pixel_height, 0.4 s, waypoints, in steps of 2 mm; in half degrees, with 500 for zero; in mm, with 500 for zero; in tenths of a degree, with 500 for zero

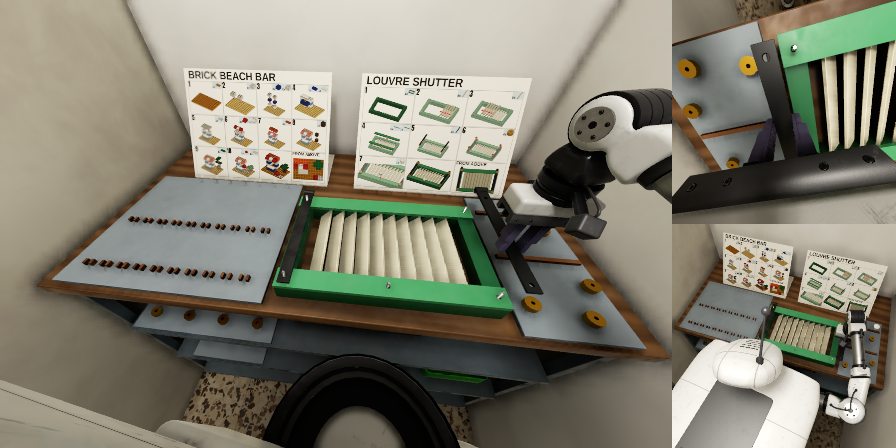R 327 330 267, 1 100 1, -99 1 11, 24. Base. Camera 1240, 0 72 70, 100 0 0

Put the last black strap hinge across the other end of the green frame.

R503249450501500501476 B500500500
